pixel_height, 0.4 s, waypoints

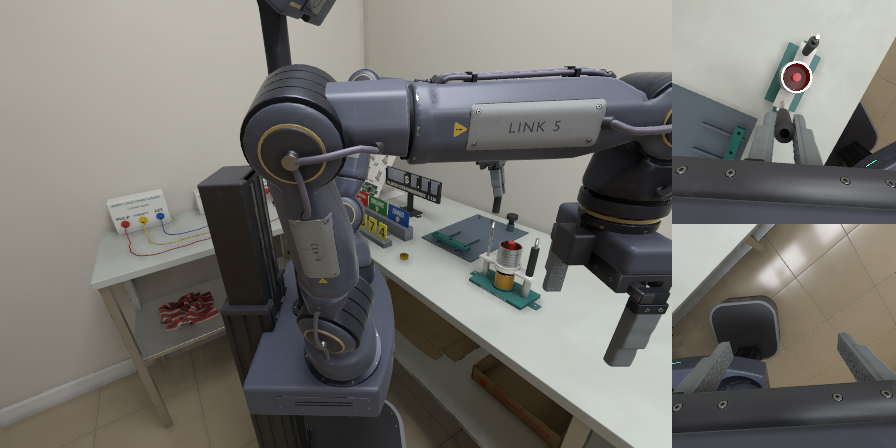R 273 274 289, 0 100 0, -6 0 -100, 110. L 409 306 782, 19 97 -15, -63 1 -77, 17. Base. Camera 588, -3 43 90, 100 6 0

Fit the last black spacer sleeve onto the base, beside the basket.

R581312314500500500500 L496206237499501501494 B500500500
